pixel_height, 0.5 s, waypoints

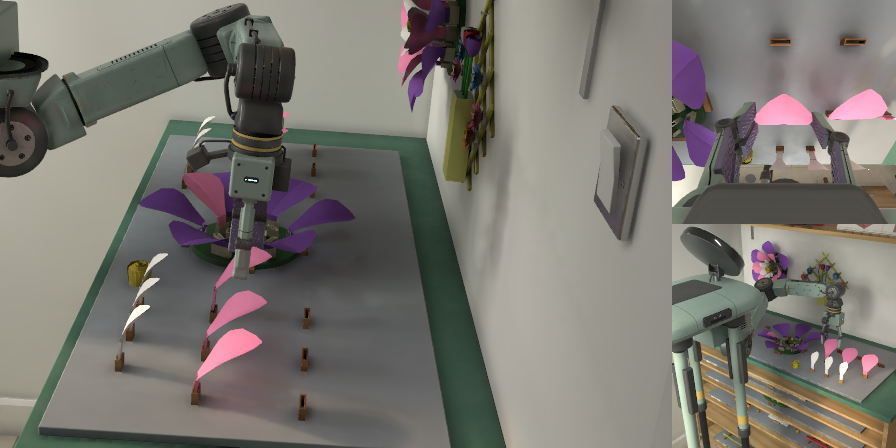R -76 584 1271, -6 100 0, 0 0 -100, 69. Base. Camera 695, 3 39 92, 100 -8 0

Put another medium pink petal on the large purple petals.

R240200176500535500499 B500500500
